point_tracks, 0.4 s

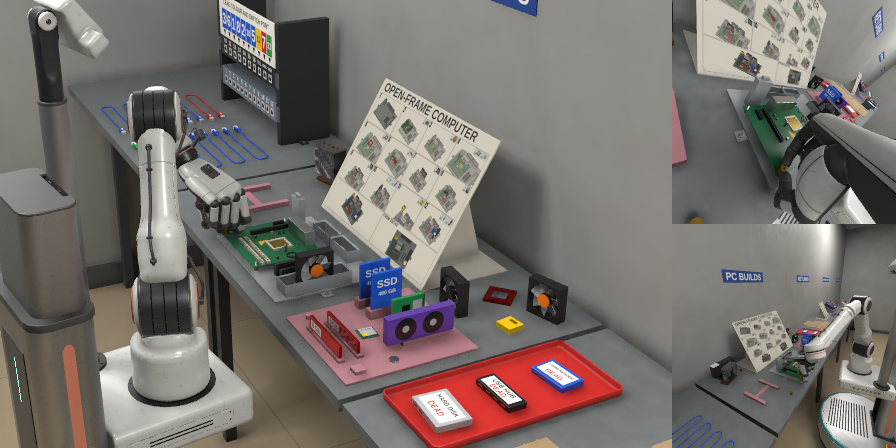R -260 25 2480, 4 91 42, 87 17 -46, 0, tips 20 51 154, 26 79 156, 10 64 89, -14 61 80, -31 59 72. Base. Camera 1888, 0 -91 -42
0: (220.6, 186.6, 2.430)
1: (221.5, 232.7, 2.484)
2: (228.4, 234.2, 2.475)
3: (0.020, 0.051, 0.154)
4: (0.026, 0.079, 0.156)
5: (0.010, 0.064, 0.089)
6: (-0.014, 0.061, 0.080)
7: (-0.031, 0.059, 0.072)
base: (0.000, 0.000, 0.000)

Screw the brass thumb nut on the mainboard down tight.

0: (221.3, 185.9, 2.433)
1: (222.1, 232.1, 2.487)
2: (228.3, 234.0, 2.475)
3: (0.029, 0.076, 0.141)
4: (0.031, 0.057, 0.142)
6: (-0.015, 0.061, 0.080)
7: (-0.031, 0.059, 0.073)
